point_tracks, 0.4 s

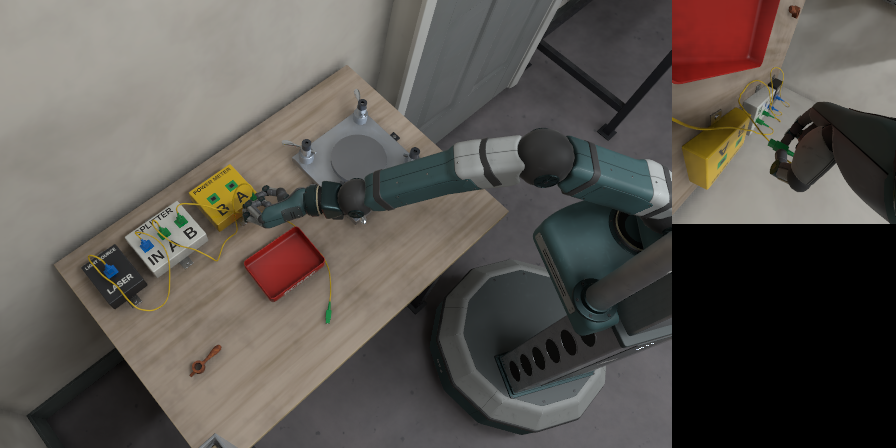R -183 -57 1202, -73 -43 53, -66 65 -39, 1, tips 18 34 107, 19 56 108, 7 45 62. Base. Camera 1199, 6 -42 -91
0: (288.1, 220.2, 1.139)
1: (252.7, 192.9, 1.206)
2: (245.5, 199.3, 1.198)
3: (0.018, 0.034, 0.107)
4: (0.019, 0.056, 0.108)
5: (0.007, 0.045, 0.062)
base: (0.000, 0.000, 0.000)

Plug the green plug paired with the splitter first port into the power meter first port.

0: (262.1, 196.4, 1.161)
1: (231.0, 169.2, 1.230)
2: (223.9, 174.5, 1.222)
3: (0.019, 0.052, 0.097)
4: (0.022, 0.040, 0.096)
